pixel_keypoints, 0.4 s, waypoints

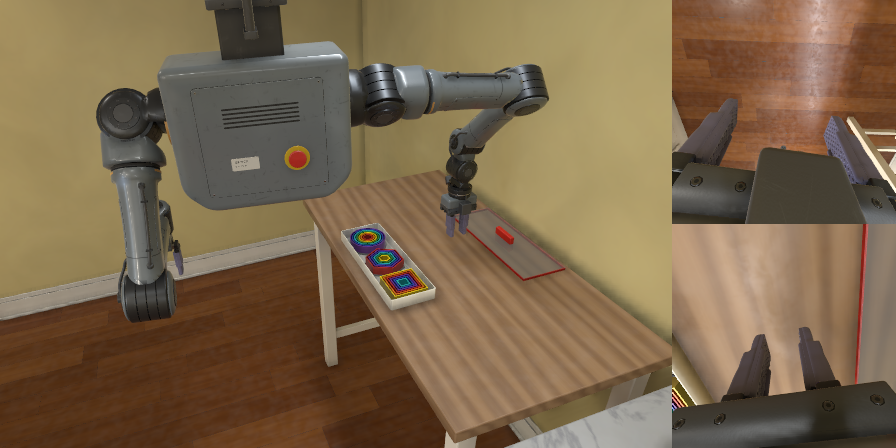R 367 20 1536, 5 86 50, 94 -20 26, 32. L -476 129 1368, 5 86 51, 98 -13 13, 94. Base. Camera 1753, -5 -86 -51

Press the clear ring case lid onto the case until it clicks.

R669448528657502527672497527 L315513500 B500500500
